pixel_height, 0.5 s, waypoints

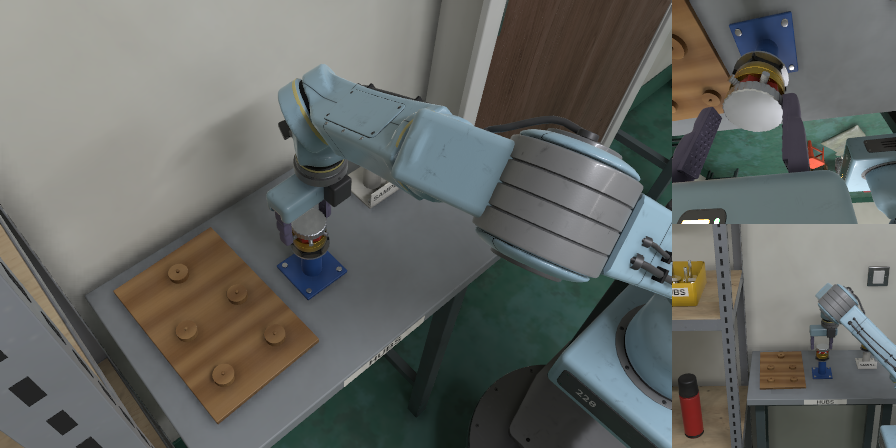R -19 674 522, 0 100 0, 74 0 68, 60. Camera 805, 0 80 59, 100 0 0

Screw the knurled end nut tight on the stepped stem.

R312203130499425500500
